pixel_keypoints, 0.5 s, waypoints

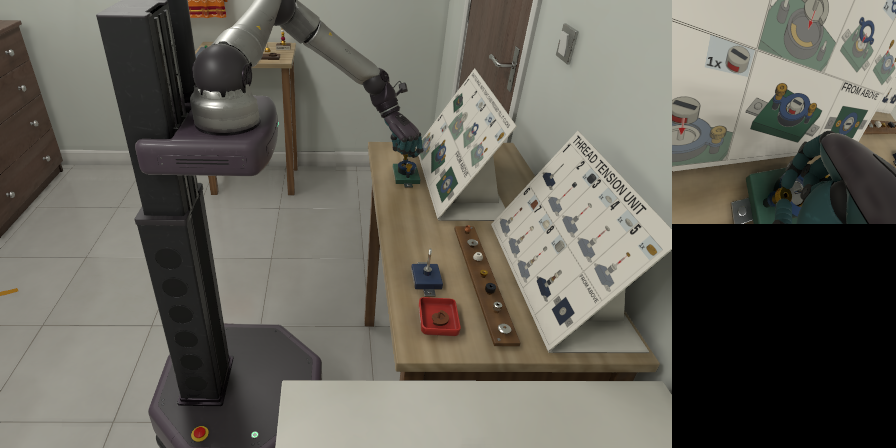R 209 -200 1525, -1 82 57, 75 38 -54, 4, tips 16 33 106, 19 59 108, 7 45 63, -10 43 56, -22 42 51. Base. Camera 1563, 1 -82 -57

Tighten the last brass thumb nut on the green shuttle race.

R572342500564396502573401498t500494502i500505500m500499500r500500500l501499501 B500500500
